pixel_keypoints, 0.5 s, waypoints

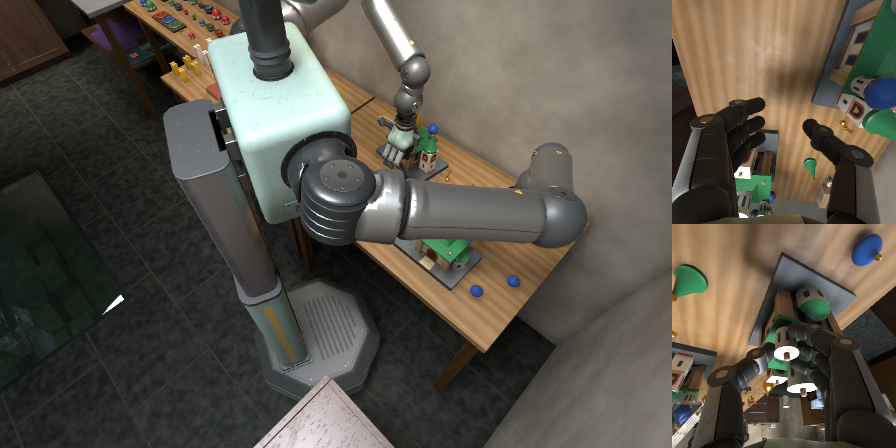R 396 10 1089, -32 45 83, -30 78 -54, 20, tips 0 -17 144, 23 13 145, 0 21 147, -23 14 145. L 207 -202 1207, 5 57 82, 72 -59 36, 44, tips 0 31 145, 23 -30 146, 0 -30 147, -23 -29 146. Base. Camera 1865, -5 -56 -82

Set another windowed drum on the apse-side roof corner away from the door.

R663475505636496507634515503t500499500i500501500m500501500r500501500 L567362500571396501556413498t500500500i500500500m500500500r500500500 B500500500
